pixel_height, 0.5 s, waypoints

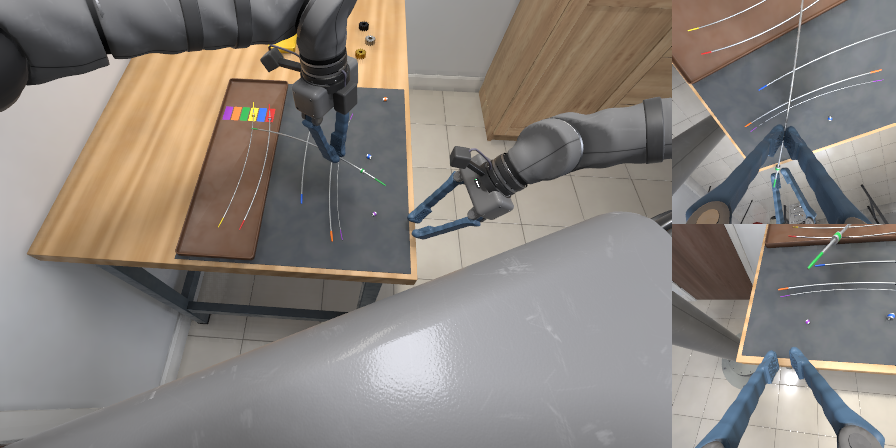R 159 568 296, -61 79 -9, -14 0 99, 18. L -4 476 397, 7 100 -5, 62 0 79, 1. Camera 605, 0 89 47, 100 0 0

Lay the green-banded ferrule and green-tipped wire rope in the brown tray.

R418224038 L291133128500431501499
